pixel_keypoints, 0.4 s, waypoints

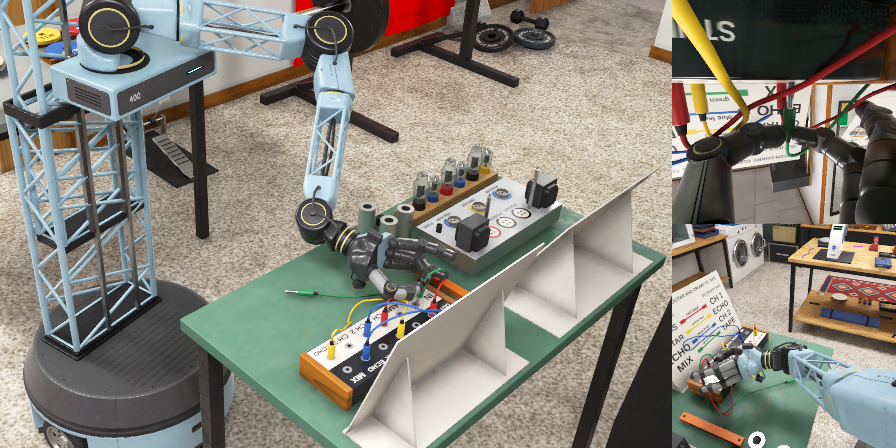R 181 132 1748, 82 50 -30, 55 -49 67, 5, tips 0 -10 156, 30 95 176, 0 18 159, -30 95 176. Base. Camera 1184, 5 -83 -55

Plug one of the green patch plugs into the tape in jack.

R538553502583600503587592501t500515490i500501500m500473483r500500500
